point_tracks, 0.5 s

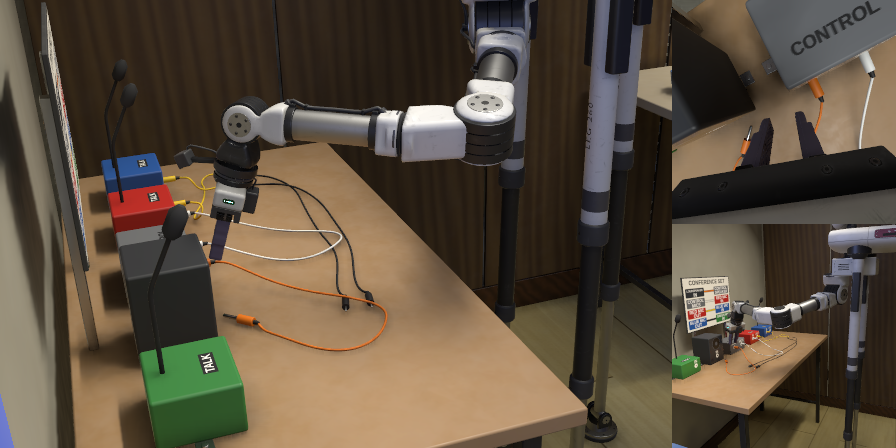R -195 38 1431, -25 89 38, -5 -40 91, 30. Base. Camera 703, -5 -91 -41
0: (231.6, 179.8, 1.386)
1: (215.3, 252.7, 1.408)
2: (217.6, 239.9, 1.454)
base: (0.000, 0.000, 0.000)

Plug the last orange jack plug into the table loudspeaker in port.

0: (264.0, 233.9, 1.301)
1: (234.8, 300.2, 1.346)
2: (250.7, 285.4, 1.386)
